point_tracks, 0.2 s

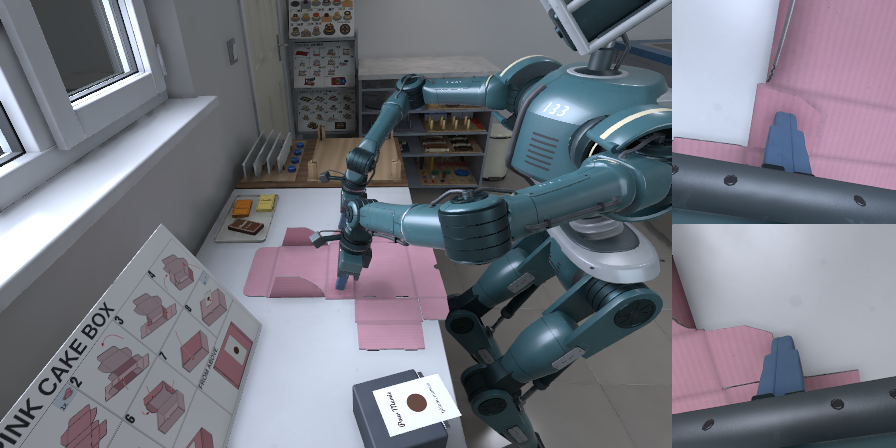R 19 3 1152, -22 81 55, 2 -56 83, 0. L 11 141 925, -22 77 59, 5 -60 80, 0. Base. Camera 641, -4 -84 -54
0: (351.4, 189.0, 1.086)
1: (341.4, 225.8, 1.143)
2: (341.5, 222.0, 1.160)
10: (352.2, 245.1, 0.854)
11: (339.7, 279.8, 0.933)
12: (339.4, 285.9, 0.917)
base: (0.000, 0.000, 0.000)

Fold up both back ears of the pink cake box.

0: (351.2, 186.1, 1.078)
1: (341.3, 224.1, 1.132)
2: (341.4, 220.4, 1.149)
10: (352.2, 246.9, 0.856)
11: (339.9, 281.3, 0.936)
12: (339.5, 287.5, 0.920)
